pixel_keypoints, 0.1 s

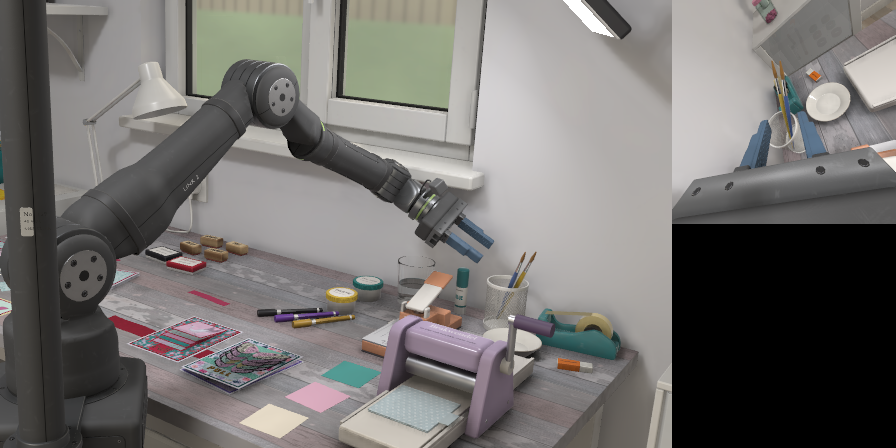R 280 48 1597, 78 60 -17, -55 53 -64, 40. Camera 1386, 5 -96 -27

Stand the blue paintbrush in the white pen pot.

R577458503637494509615532497
